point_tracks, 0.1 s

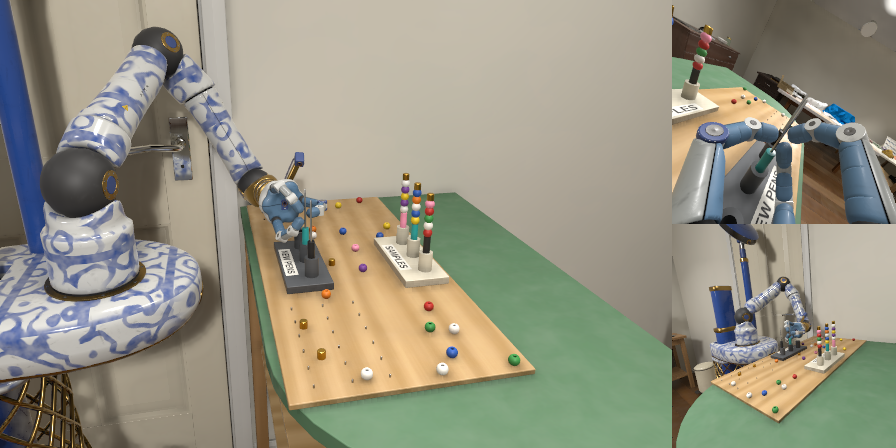R -55 -15 934, 47 27 -84, -88 15 -45, 12, tips 0 -16 132, 11 7 132, -12 7 132. Base. Camera 446, 1 -93 -37
0: (277.7, 199.0, 1.035)
1: (312.0, 213.3, 0.941)
2: (295.4, 216.0, 0.927)
3: (0.000, -0.016, 0.132)
4: (0.011, 0.007, 0.132)
5: (-0.012, 0.007, 0.132)
base: (0.000, 0.000, 0.000)

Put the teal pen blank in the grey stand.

0: (277.5, 198.7, 1.035)
1: (315.6, 212.3, 0.945)
2: (291.0, 216.3, 0.924)
3: (0.000, -0.022, 0.133)
4: (0.019, 0.011, 0.133)
5: (-0.019, 0.011, 0.133)
